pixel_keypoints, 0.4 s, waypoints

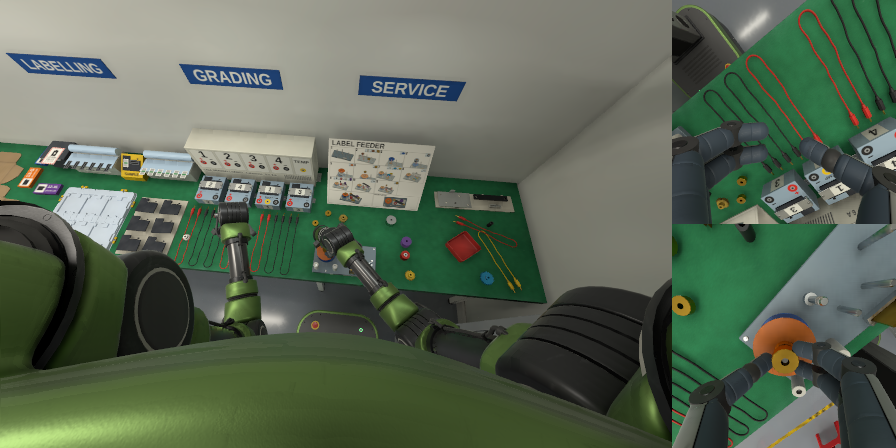R -41 97 976, 0 42 91, 69 66 -30, 18, tips 0 -19 145, 12 17 145, -12 17 146. L -338 23 918, 0 42 91, -70 -65 31, 28, tips 0 23 129, 12 -22 131, -12 -22 130. Base. Camera 1010, 0 -42 -91

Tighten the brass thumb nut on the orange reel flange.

R488518496483533494495538499t500496501i500504500m500505500 L397486500404500502414516498t500499500i500500500m500501500 B500500500
